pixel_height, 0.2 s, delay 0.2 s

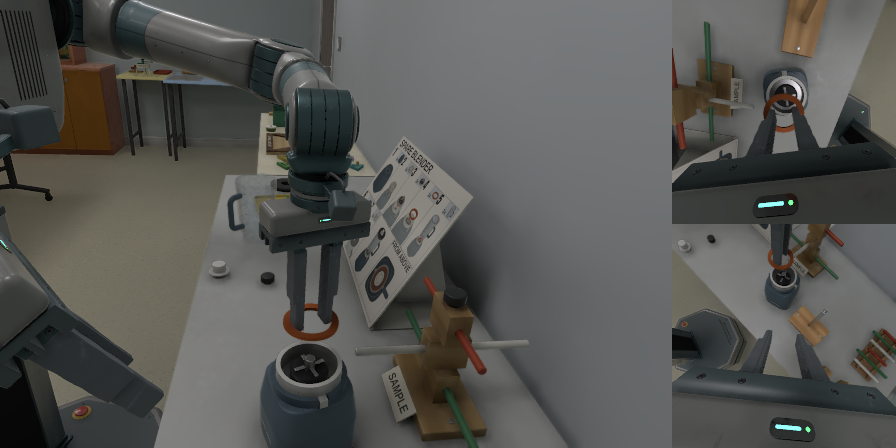R -156 277 276, 34 87 37, 73 0 -68, 44. L -12 358 484, -1 100 1, -89 0 -46, 30. Base. Camera 550, 3 42 91, 100 -6 0

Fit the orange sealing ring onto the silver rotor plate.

R126377273 L310339168499500499502 B500500500
